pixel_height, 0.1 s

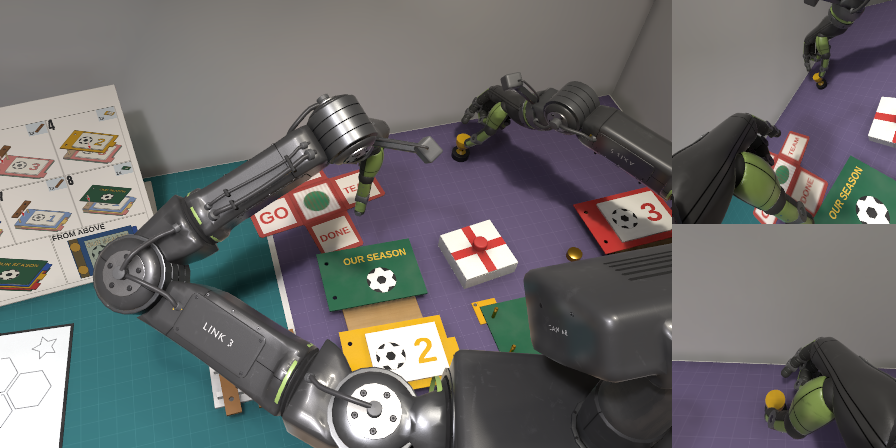R 247 822 847, -56 83 2, 3 -1 100, 27, tips 15 17 124, 15 76 125, 6 44 74, -10 40 66, -21 39 60. L 51 708 626, 1 100 0, -26 1 -97, 72, tips 15 12 123, 16 -105 124, 7 -43 75, -10 -40 66, -21 -39 60. Base. Camera 885, 0 80 61, 100 0 0

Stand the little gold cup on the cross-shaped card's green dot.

R466135049500500500501t500500500i500500500m499500500r500500500l500500500 L368177177500500500501t500500500i500500500m500500500r500500500l500500500
